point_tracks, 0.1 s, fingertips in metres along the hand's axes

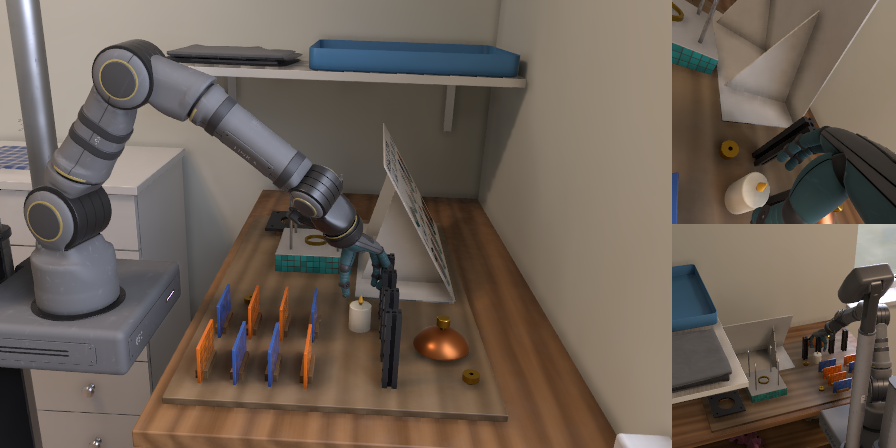R 43 107 1038, -3 94 34, 82 -17 55, 52, tips 13 7 104, 20 72 105, 5 72 105. Base. Camera 1344, 3 -94 -34
0: (363.9, 219.5, 0.997)
1: (343.3, 290.6, 1.018)
2: (376.9, 281.2, 1.057)
3 thumb: (0.013, 0.007, 0.104)
4 index: (0.020, 0.072, 0.105)
5 middle: (0.005, 0.072, 0.105)
base: (0.000, 0.000, 0.000)

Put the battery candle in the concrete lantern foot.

0: (363.8, 226.3, 1.002)
1: (343.3, 296.8, 1.023)
2: (376.7, 287.3, 1.062)
3 thumb: (0.012, 0.007, 0.104)
